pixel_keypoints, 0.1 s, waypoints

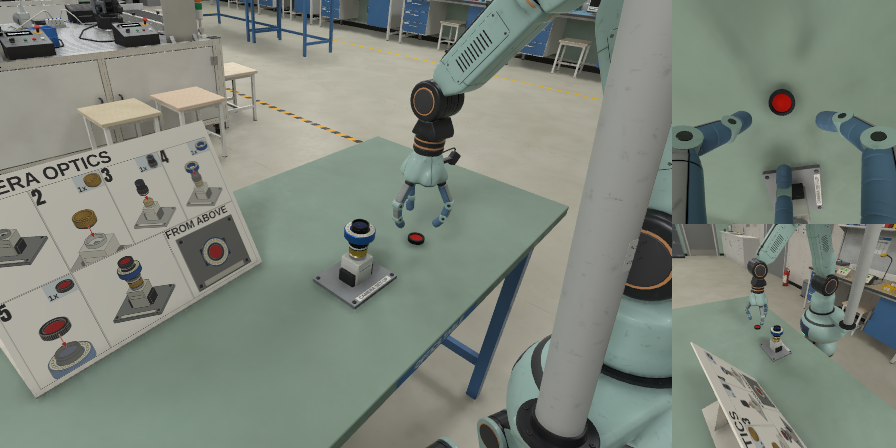R 172 -18 919, -6 84 53, 12 53 -84, 73, tips 0 -44 146, 38 22 146, -39 22 146. Base. Camera 551, 5 -84 -54

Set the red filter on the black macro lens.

R592425531573480529594515531t500499500i501500500m500500500 B500500500
